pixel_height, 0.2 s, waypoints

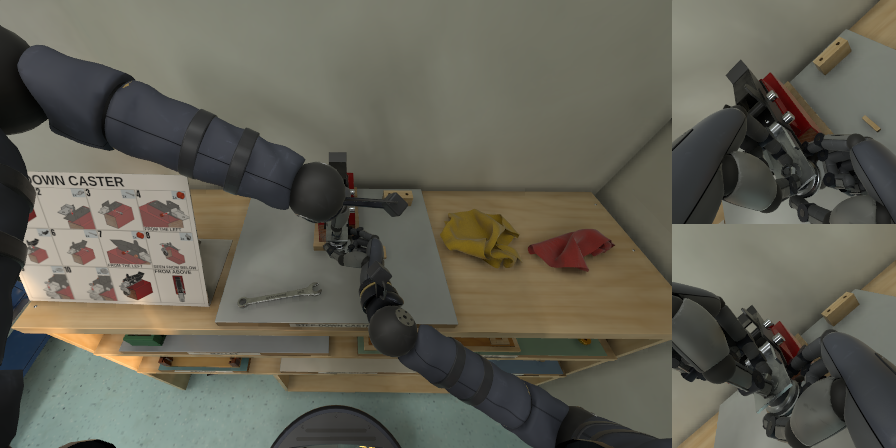R 4 462 347, -75 25 61, 63 1 77, 24, tips 14 19 124, 14 71 125, 6 45 63, -10 43 56, -22 42 51. L 4 430 348, -1 100 -1, -14 -1 -99, 2, tips 15 -34 124, 16 -59 125, 7 -44 66, -10 -41 58, -21 -40 53. Base. Head 0 50. Camera 607, 0 77 64, 100 0 0

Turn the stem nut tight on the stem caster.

R337238145500500500485t501517497i503481496m500500500r500500500l500500500 L337228178500551500498t501486496i502513496m500500497r500499499l500499499 B500500500 E499500
